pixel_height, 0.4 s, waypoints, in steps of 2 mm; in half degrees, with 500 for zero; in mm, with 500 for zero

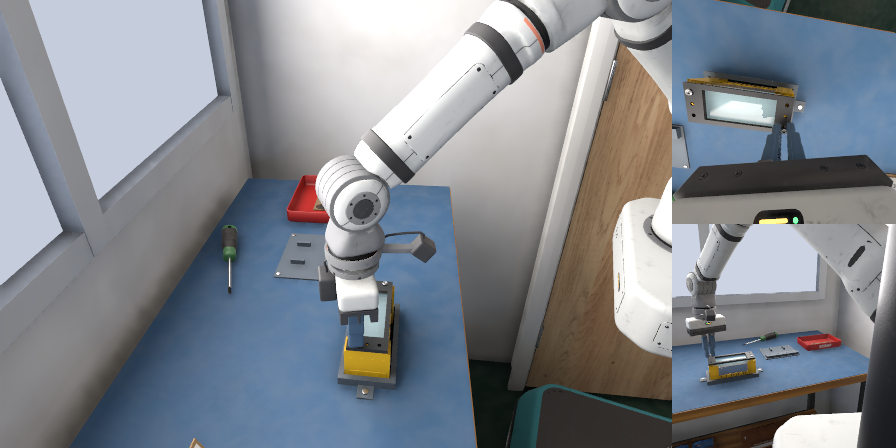R 10 484 475, 0 100 0, 8 0 -100, 8. Camera 1371, -2 54 84, 100 3 0

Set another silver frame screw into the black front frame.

R354335441500500500493
